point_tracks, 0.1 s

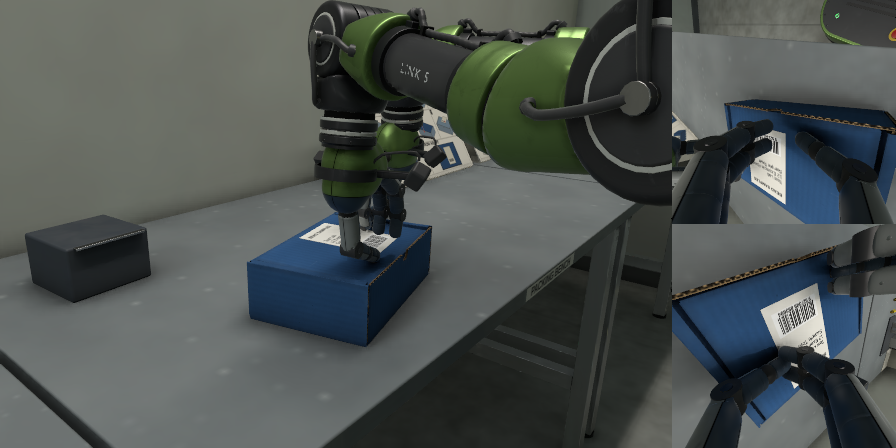R 37 -6 785, -42 90 -10, -53 -33 -78, 0, tips 0 -2 142, 12 3 144, -12 3 145. L 52 18 673, 29 65 70, -46 74 -49, 24, tips 0 21 145, 12 -20 147, -12 -20 147. Base. Camera 317, 1 -95 -30
0: (395.3, 143.4, 0.797)
1: (364.4, 221.2, 0.793)
2: (357.4, 216.5, 0.777)
3: (0.000, -0.002, 0.142)
4: (0.012, 0.003, 0.144)
5: (-0.012, 0.003, 0.145)
10: (350.8, 166.4, 0.589)
11: (370.1, 251.4, 0.663)
12: (385.2, 224.3, 0.684)
13: (0.000, 0.021, 0.145)
14: (0.012, -0.020, 0.147)
15: (-0.012, -0.020, 0.147)
base: (0.000, 0.000, 0.000)

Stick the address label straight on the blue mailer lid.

0: (413.5, 119.5, 0.797)
1: (383.2, 198.7, 0.801)
2: (369.2, 187.0, 0.769)
3: (0.000, -0.024, 0.145)
4: (0.012, 0.022, 0.146)
5: (-0.012, 0.022, 0.146)
10: (342.7, 139.9, 0.566)
11: (356.2, 244.5, 0.630)
12: (386.5, 188.5, 0.674)
13: (0.000, 0.053, 0.144)
14: (0.012, -0.033, 0.147)
15: (-0.012, -0.033, 0.147)
